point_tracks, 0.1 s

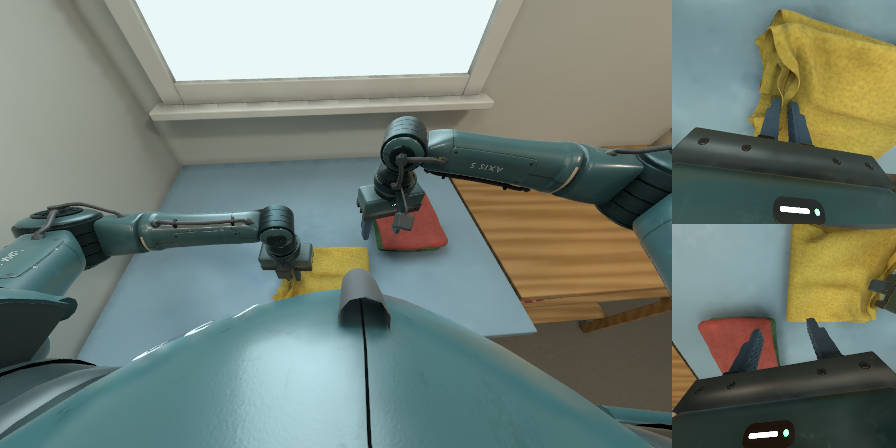R 98 14 490, 0 62 78, -97 19 -16, 61. L -108 132 572, 0 61 79, 100 2 -1, 13. Base. Head 5 52. Camera 564, 0 -62 -79
0: (391.0, 188.6, 0.396)
1: (397.1, 225.7, 0.496)
2: (362.4, 232.9, 0.484)
10: (284.5, 250.1, 0.478)
11: (299.0, 274.6, 0.572)
12: (286.3, 274.3, 0.573)
base: (0.000, 0.000, 0.000)
head: (0.088, 0.907)

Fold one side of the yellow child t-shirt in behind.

0: (390.9, 188.6, 0.396)
1: (397.1, 225.7, 0.496)
2: (362.4, 232.8, 0.484)
10: (283.1, 250.1, 0.478)
11: (296.7, 274.6, 0.572)
12: (286.3, 274.3, 0.572)
